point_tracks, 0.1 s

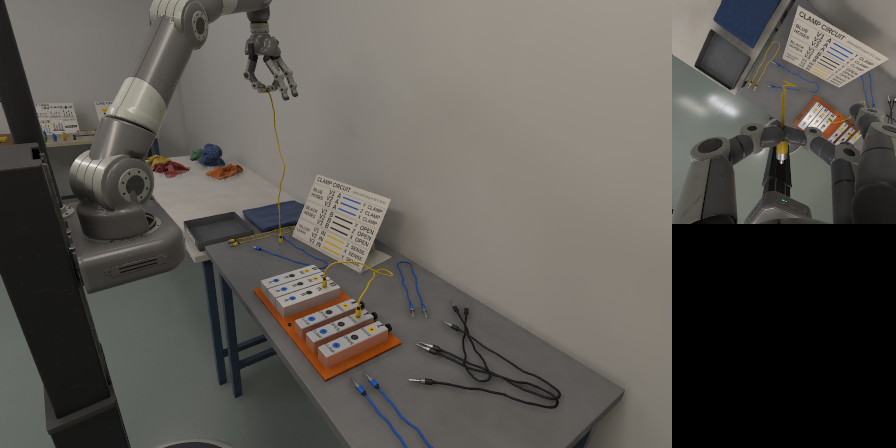R -238 -453 1292, 1 87 50, 91 20 -36, 0, tips 0 -13 158, 30 94 176, 0 8 161, -30 94 176. Base. Camera 1619, 3 -91 -41
0: (261.1, 51.2, 1.232)
1: (262.5, 89.6, 1.296)
2: (267.5, 90.0, 1.289)
3: (0.000, -0.013, 0.158)
4: (0.030, 0.094, 0.176)
5: (0.000, 0.008, 0.161)
6: (-0.030, 0.094, 0.176)
base: (0.000, 0.000, 0.000)

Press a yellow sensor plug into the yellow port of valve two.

0: (261.1, 51.2, 1.232)
1: (262.5, 89.5, 1.296)
2: (267.5, 89.9, 1.288)
3: (0.000, 0.003, 0.147)
5: (0.000, -0.018, 0.142)
